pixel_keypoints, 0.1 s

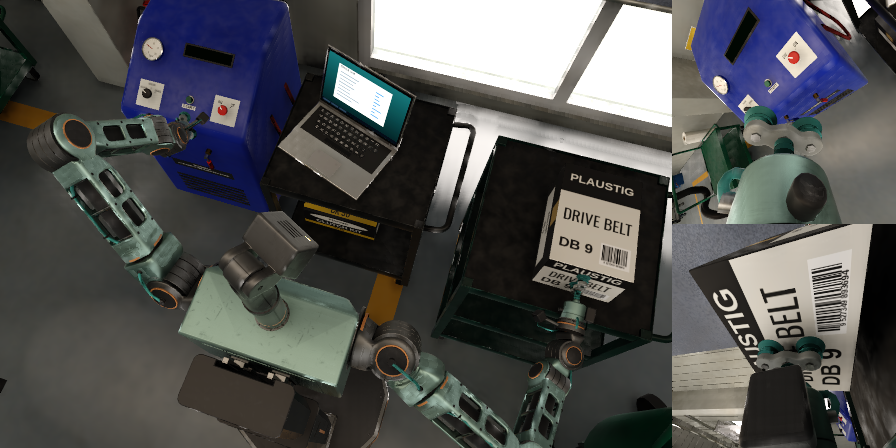R 615 144 1355, 31 -92 24, 9 28 96, 0. L -418 -278 1520, -1 -37 93, 27 89 36, 40. Camera 2262, -5 -39 -92

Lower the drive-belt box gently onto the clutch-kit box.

R731652497745581489742582490 L341366500
